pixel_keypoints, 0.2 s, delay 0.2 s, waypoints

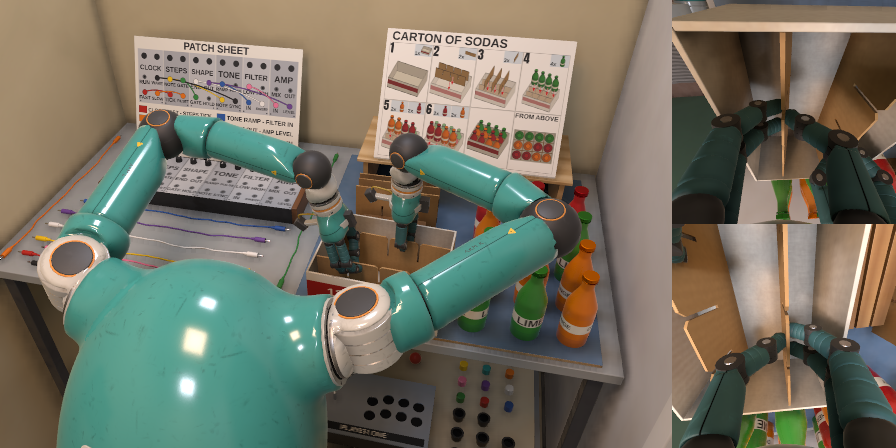R 141 42 1287, 3 74 68, 29 -65 70, 0, tips 0 -4 145, 12 10 146, -12 10 146. L 35 81 1244, 34 76 56, 32 -65 69, 0, tips 0 7 144, 12 -7 145, -12 -6 146. Base. Camera 955, -2 -78 -63

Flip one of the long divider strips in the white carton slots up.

R568463500565535498567522501t500519489i500485493m500484493 L496491501518554501515564501t500477487i500517491m500519491 B499500500
